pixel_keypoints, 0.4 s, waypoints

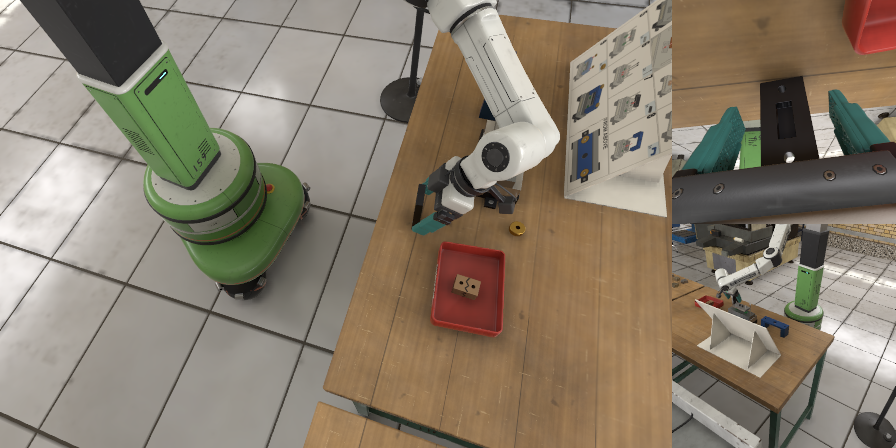R 176 -31 791, -39 35 85, -22 86 -46, 85. Base. Camera 1561, -8 -48 -87

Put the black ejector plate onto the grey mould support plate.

R593419489587440494581506493
